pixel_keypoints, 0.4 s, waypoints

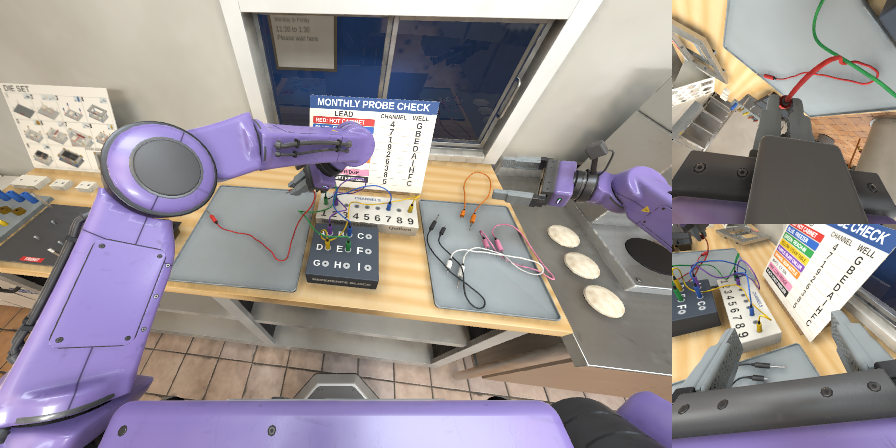R 412 -114 565, -81 -23 54, 46 -82 33, 94. L -108 -95 609, -68 34 65, 23 94 -25, 11. Base. Head 0 52. Camera 595, 0 -62 -78

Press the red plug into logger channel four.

R730440499 L515418501496456544491447531 B500500500 E500499
